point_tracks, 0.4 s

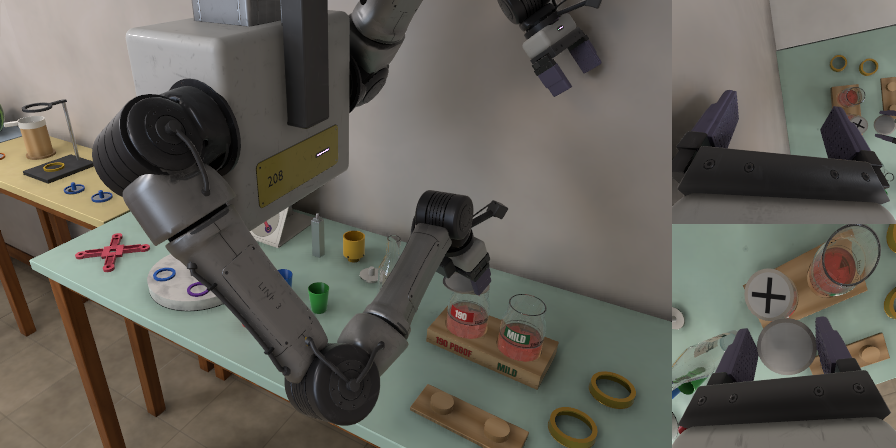R 238 93 980, 36 63 69, 64 37 -67, 65. L 446 -279 993, 57 82 5, -73 54 -43, 94. Base. Camera 749, -1 -88 -48
0: (450.3, 233.6, 0.897)
1: (446.1, 263.7, 1.009)
2: (483.3, 284.0, 0.951)
10: (538.3, 19.9, 0.986)
11: (557.2, 86.9, 0.969)
12: (589.8, 61.3, 1.017)
base: (0.000, 0.000, 0.000)

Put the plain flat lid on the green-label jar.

0: (503.0, 246.3, 0.850)
1: (493.6, 276.7, 0.961)
2: (534.0, 297.9, 0.906)
10: (538.1, 20.0, 0.987)
11: (557.0, 86.9, 0.969)
12: (589.6, 61.4, 1.018)
